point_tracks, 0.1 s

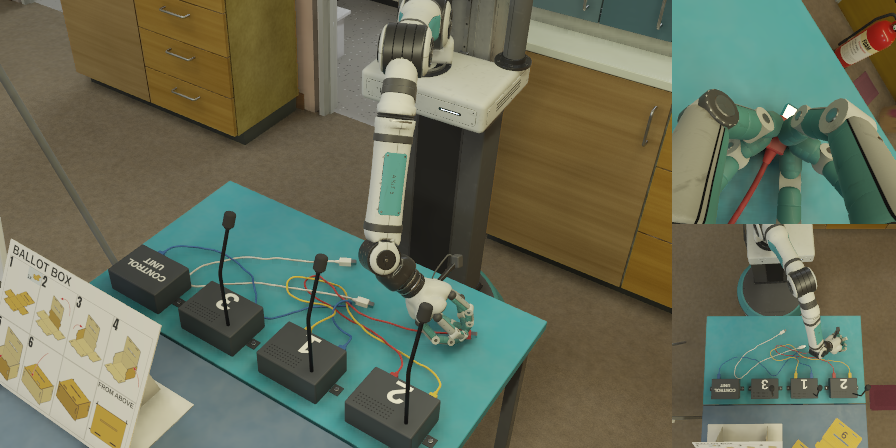R 264 221 1707, 71 63 32, -40 73 -55, 12, tips 0 -14 140, 6 -3 138, 7 9 139, -5 15 141, -13 -11 141. Base. Camera 2053, -1 -78 -63
0: (423.5, 295.1, 1.668)
1: (465.0, 323.7, 1.715)
2: (460.2, 336.0, 1.698)
3: (0.000, -0.014, 0.140)
4: (0.006, -0.003, 0.138)
5: (0.007, 0.009, 0.139)
6: (-0.005, 0.015, 0.141)
7: (-0.013, -0.011, 0.141)
base: (0.000, 0.000, 0.000)

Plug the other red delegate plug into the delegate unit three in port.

0: (423.5, 295.1, 1.668)
1: (466.4, 320.1, 1.720)
2: (458.8, 339.7, 1.692)
3: (0.000, -0.024, 0.145)
4: (0.021, -0.007, 0.145)
5: (0.013, 0.019, 0.145)
6: (-0.014, 0.019, 0.145)
7: (-0.021, -0.007, 0.145)
